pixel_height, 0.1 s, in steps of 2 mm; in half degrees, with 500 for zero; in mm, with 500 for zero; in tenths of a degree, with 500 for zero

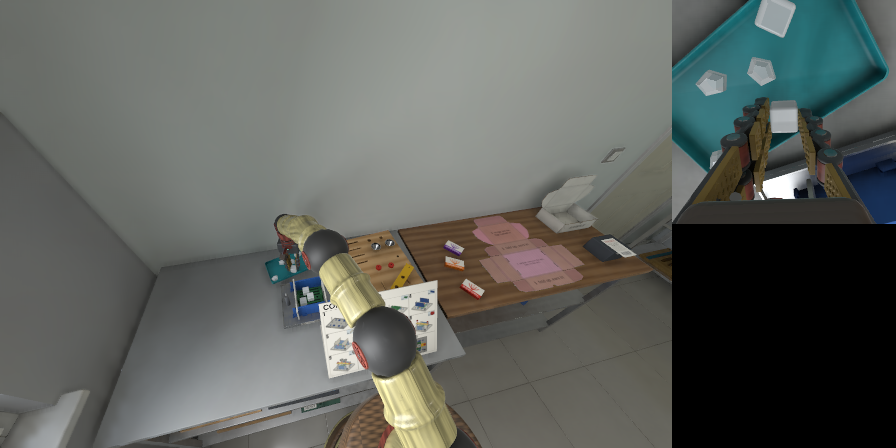R -201 926 666, 0 100 -1, 99 0 -10, 27. Base. Camera 1833, 0 70 72, 100 0 0

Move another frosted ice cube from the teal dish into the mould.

R292261470500501500494 B500500500
